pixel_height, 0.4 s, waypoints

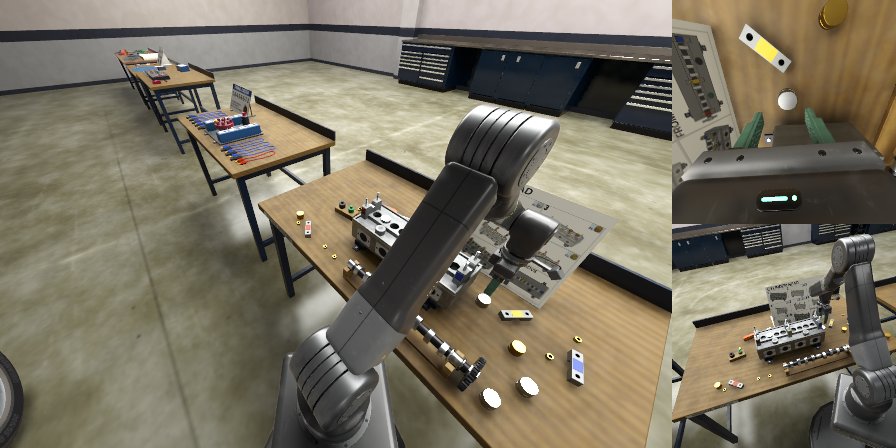R 471 609 423, -1 100 0, -75 -1 -66, 59. Base. Camera 703, 0 66 75, 100 0 0

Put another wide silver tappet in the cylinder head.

R484297033500505500500 B500500500
